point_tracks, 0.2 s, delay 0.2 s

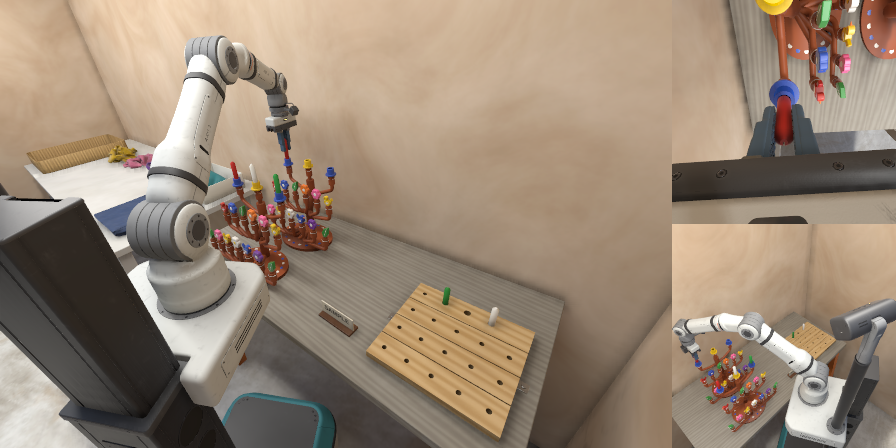R -195 -296 1157, 8 84 53, -62 46 -64, 15. Base. Camera 667, -8 -85 -53
0: (279.2, 114.3, 1.093)
1: (287.9, 145.1, 1.168)
2: (281.3, 147.8, 1.146)
base: (0.000, 0.000, 0.000)

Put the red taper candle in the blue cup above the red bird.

0: (280.1, 119.6, 1.103)
1: (287.4, 150.4, 1.174)
2: (283.6, 151.9, 1.161)
